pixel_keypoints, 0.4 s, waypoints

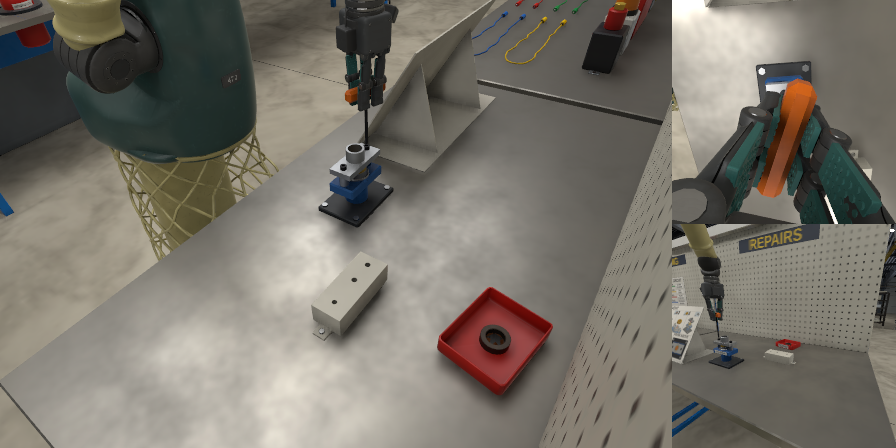R 55 -237 814, 6 74 67, 54 54 -64, 16. Base. Camera 1458, -6 -74 -67

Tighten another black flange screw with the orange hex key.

R528206498523306486533306512 B500500500
